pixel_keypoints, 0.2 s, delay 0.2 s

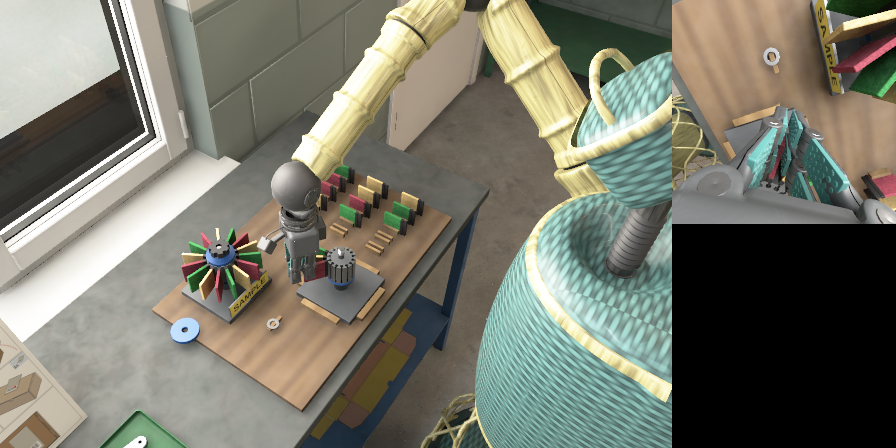R -69 95 1201, -1 69 72, -34 -68 65, 6. Camera 1046, 0 -69 -73

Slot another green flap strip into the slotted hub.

R462508501468580497462558505
